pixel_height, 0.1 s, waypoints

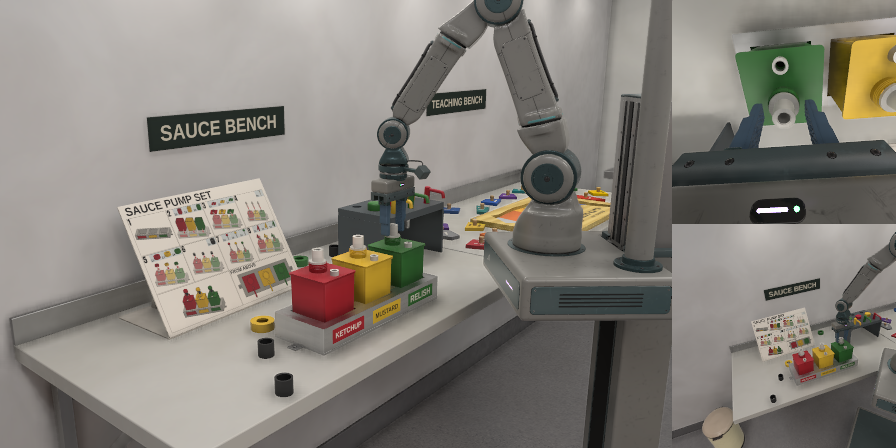R 130 386 1461, 0 100 0, -66 0 -75, 46. Base. Camera 564, 0 25 97, 100 1 0

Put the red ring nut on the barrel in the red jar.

R391218199500500500526 B500500499
